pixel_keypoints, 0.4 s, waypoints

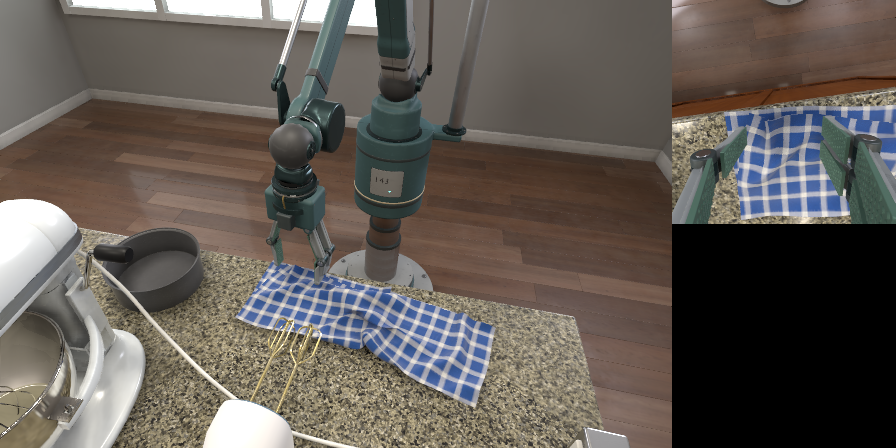R -84 91 954, -1 78 63, 92 25 -30, 100. Camera 723, 0 -77 -63

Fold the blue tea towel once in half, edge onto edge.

R458504518448555512476570523
